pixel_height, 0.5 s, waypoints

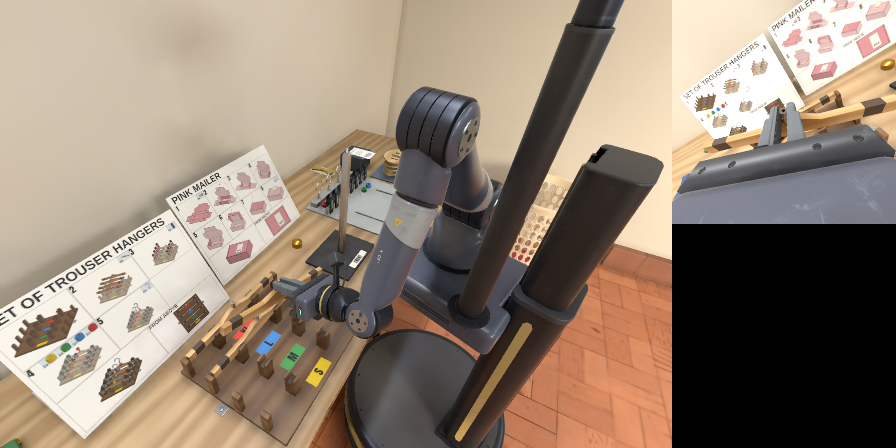R -99 554 505, -79 27 55, 60 21 77, 11. Base. Camera 776, 2 60 80, 100 -4 0

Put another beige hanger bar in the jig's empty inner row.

R282315153519484488490
